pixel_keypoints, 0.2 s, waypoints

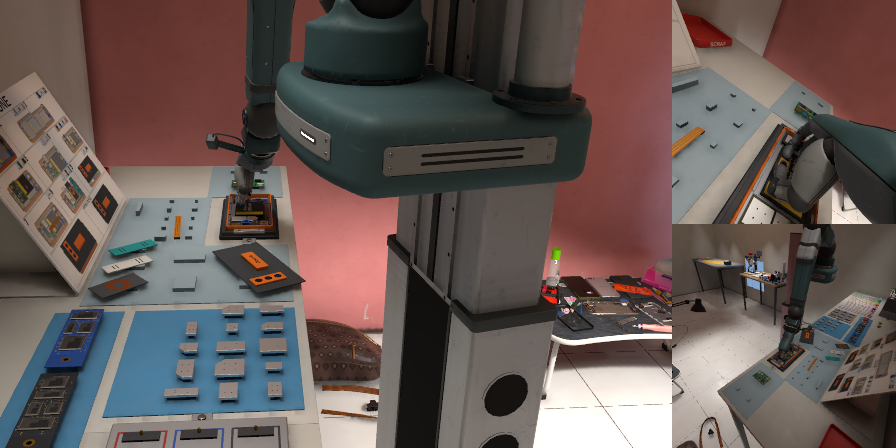R -192 -33 1418, -20 94 29, -10 -31 94, 5, tips 18 32 106, 18 61 108, 7 44 64. Base. Camera 527, 3 -93 -38

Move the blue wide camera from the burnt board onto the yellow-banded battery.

R413387500403477498403470502t500500500i500502500m500499505 B500500500
